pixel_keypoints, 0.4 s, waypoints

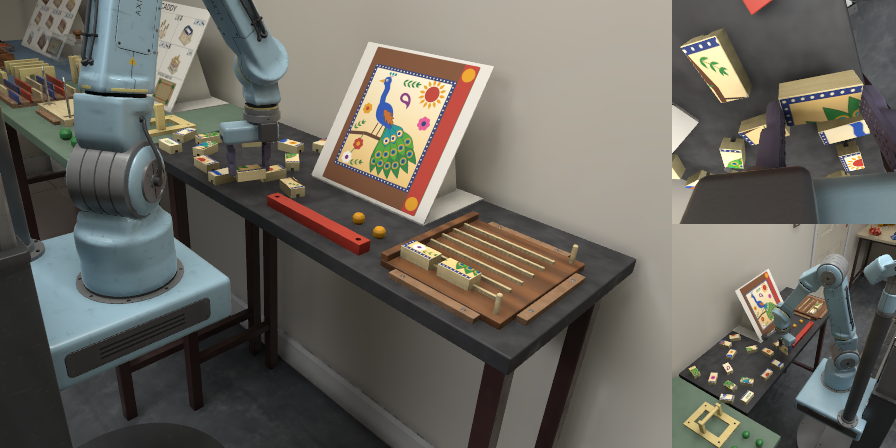R -142 -115 1091, -4 90 44, -90 16 -40, 55. Base. Camera 443, 4 -89 -45

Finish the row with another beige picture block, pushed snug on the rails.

R486324387502426382466426402
